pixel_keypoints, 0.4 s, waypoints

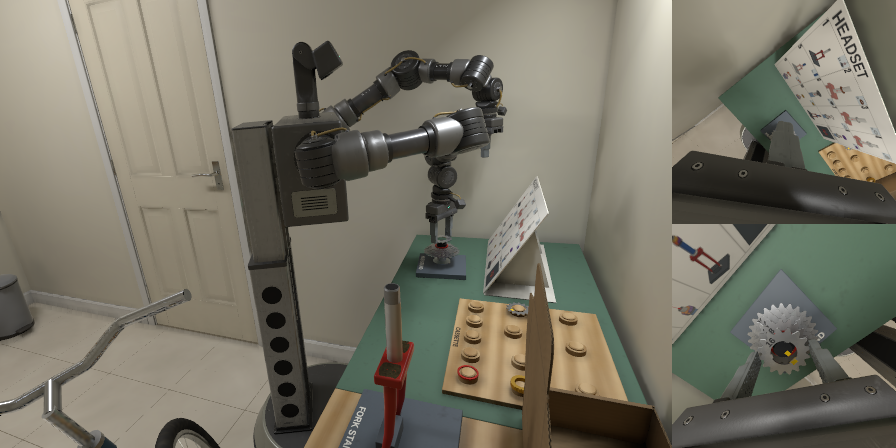R 354 41 1322, 8 94 34, -76 27 -58, 67. L 509 -240 1345, 9 94 33, 34 28 -90, 0. Base. Camera 1390, -8 -94 -33

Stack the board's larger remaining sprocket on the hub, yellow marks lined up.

R604467501610513498597522503 L648340500 B500500500
